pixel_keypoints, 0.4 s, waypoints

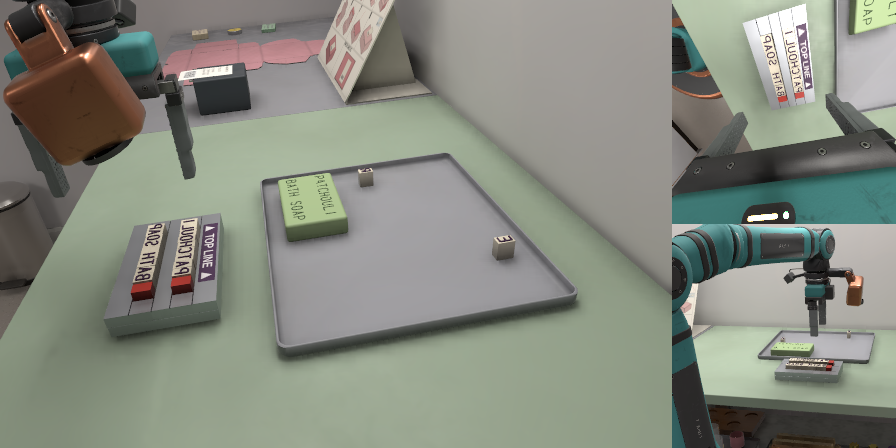R -204 -49 483, 8 85 52, 98 -15 10, 110. Camera 349, -8 -85 -52

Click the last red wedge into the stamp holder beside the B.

R247188501219400502357372502
